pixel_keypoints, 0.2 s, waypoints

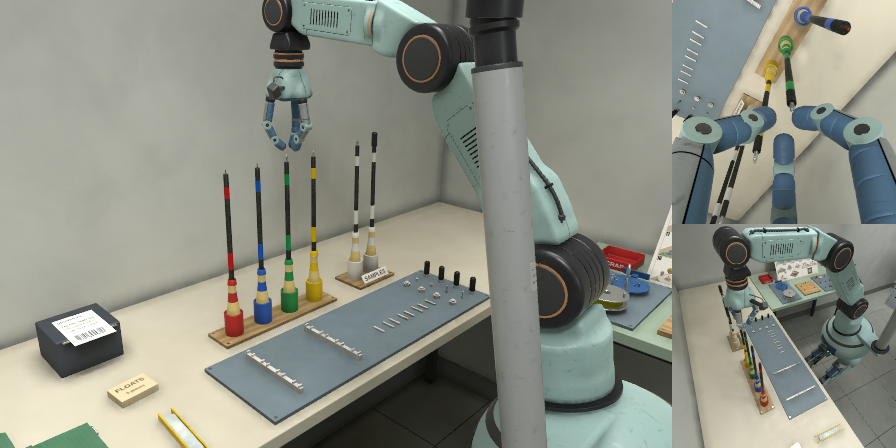R -94 -166 1154, -1 94 35, -72 -25 64, 16, tips 0 -16 146, 14 8 146, -14 8 147. Base. Camera 603, 1 -94 -33

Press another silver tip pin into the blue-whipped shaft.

R469290506475382502463377507t500499500i500500500m500500500 B500500500
